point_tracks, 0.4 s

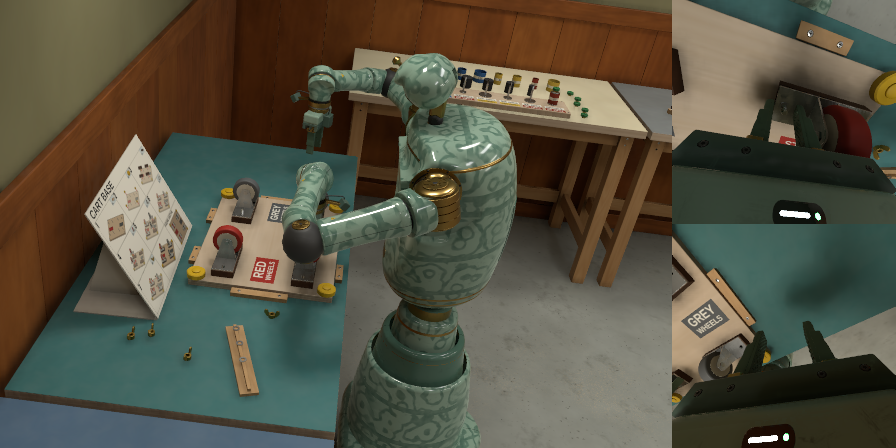R -68 -237 2203, -12 86 50, 35 -44 83, 52. L -75 65 1893, -11 86 51, 0 51 -86, 28. Base. Camera 1073, 12 -86 -50
0: (317.2, 108.6, 2.143)
1: (308.3, 149.5, 2.173)
2: (317.2, 141.3, 2.233)
10: (310.6, 208.3, 1.832)
11: (306.0, 252.9, 1.872)
12: (306.6, 243.1, 1.914)
base: (0.000, 0.000, 0.000)

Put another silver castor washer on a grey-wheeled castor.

0: (317.3, 108.6, 2.143)
1: (308.4, 149.5, 2.173)
2: (317.3, 141.4, 2.233)
10: (312.0, 193.8, 1.810)
11: (307.3, 239.3, 1.850)
12: (307.9, 229.6, 1.891)
